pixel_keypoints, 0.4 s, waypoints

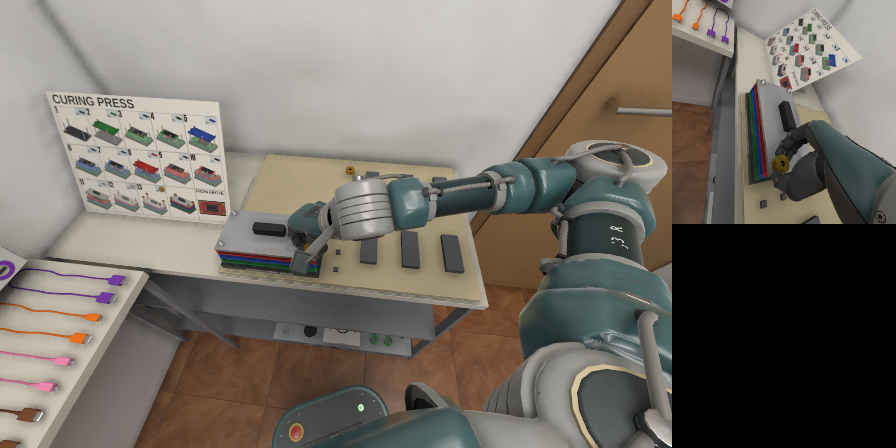R -53 51 536, -1 59 81, -74 -54 39, 19, tips 15 30 123, 24 64 125, 7 65 125, -10 41 57, -22 41 51. Base. Head -17 53. Camera 570, 0 -59 -80

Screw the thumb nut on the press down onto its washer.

R467480498472544499473527499t499500500i500501500m500501500r500499500l501499500 B500500500 E500500
